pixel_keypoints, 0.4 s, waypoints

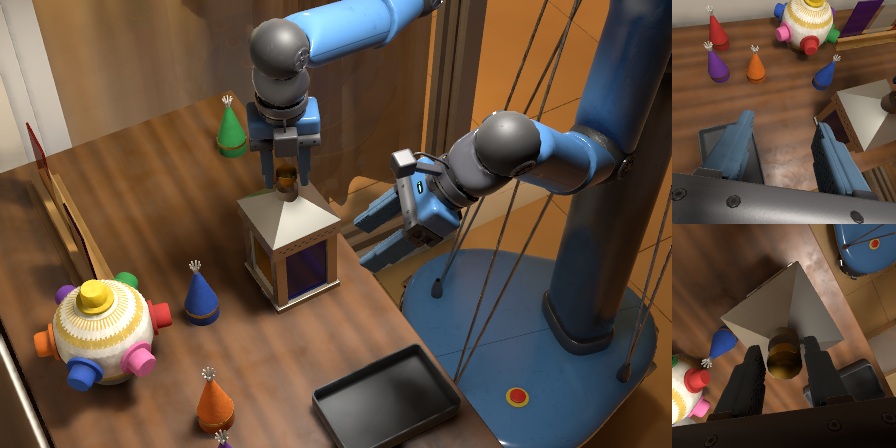R -70 -69 1409, 0 67 75, 99 -9 8, 39. L 44 23 1267, -70 52 49, -9 -74 66, 56. Base. Camera 1233, 0 -67 -75

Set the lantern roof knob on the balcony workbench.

R446331500443426501457425499 L604450500
